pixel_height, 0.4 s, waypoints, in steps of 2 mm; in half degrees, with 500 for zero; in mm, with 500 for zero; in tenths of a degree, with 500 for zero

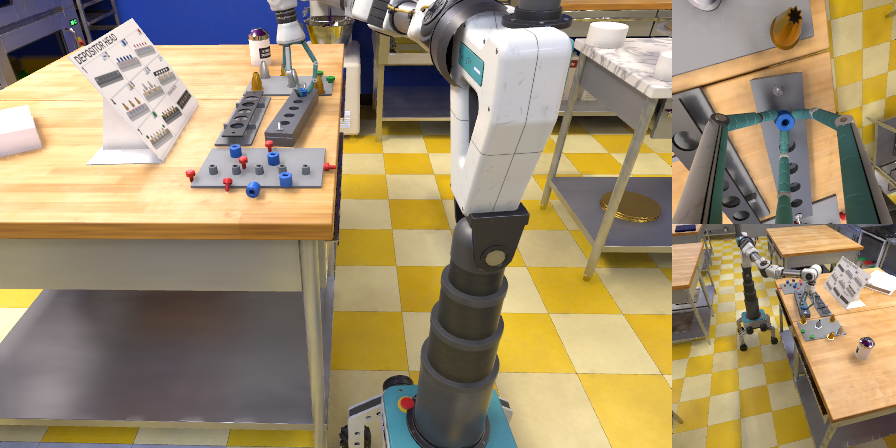R -114 485 1453, 15 99 -5, 67 -14 -73, 25, tips 0 -17 199, 16 11 200, -17 11 200. Base. Camera 1438, -1 56 83, 100 2 0

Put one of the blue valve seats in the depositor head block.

R301091475500500500511t500492501i506503499m494502499 B500499500
